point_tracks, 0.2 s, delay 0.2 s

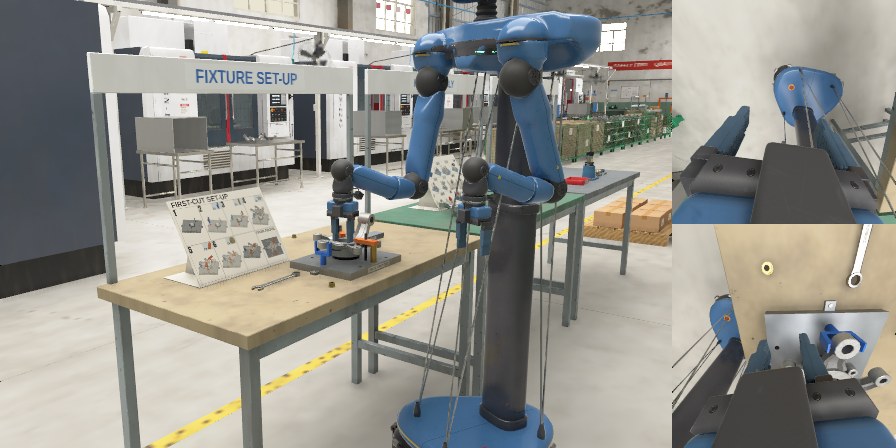R 23 46 1992, 1 98 20, -88 -9 47, 43. L 394 67 1744, 1 98 20, -44 -17 88, 94. Base. Camera 1432, -1 -98 -20
0: (341.7, 201.1, 1.968)
1: (350.4, 238.0, 1.978)
2: (333.5, 236.0, 2.007)
10: (473.2, 205.3, 1.720)
11: (459.4, 242.3, 1.794)
12: (484.8, 250.5, 1.694)
base: (0.000, 0.000, 0.000)

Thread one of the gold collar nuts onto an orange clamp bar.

0: (333.8, 216.8, 1.905)
1: (343.8, 253.3, 1.934)
2: (324.3, 254.1, 1.925)
